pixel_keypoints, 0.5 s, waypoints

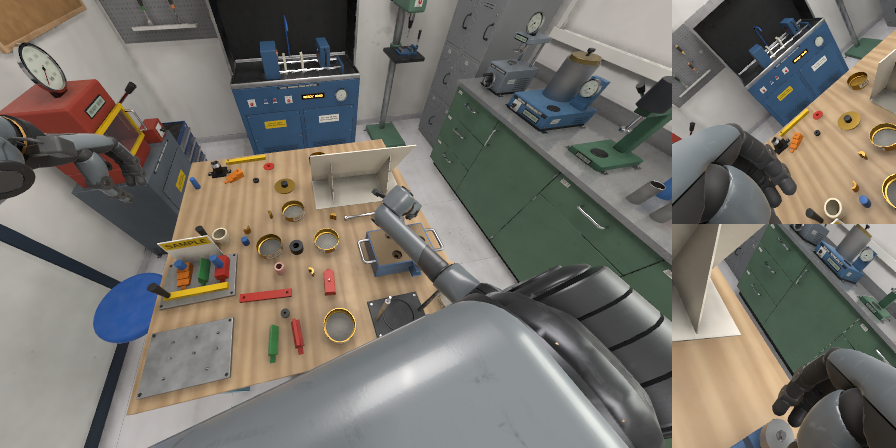R 251 -24 863, -1 58 81, 75 -53 39, 35, tips 17 21 123, 26 72 125, 6 73 125, -13 40 67. L -388 -70 422, 0 58 81, 13 81 -57, 26, tips 16 -25 124, 25 -68 124, 6 -68 125, -13 -40 67. Base. Head -22 54. Camera 1647, 0 -59 -81

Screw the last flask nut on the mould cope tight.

R571458498566500488560480508t500500500i500500500m500500500r500500500 L233355504289458499300429506t500500500i500500500m500500500r500500500 B500500500
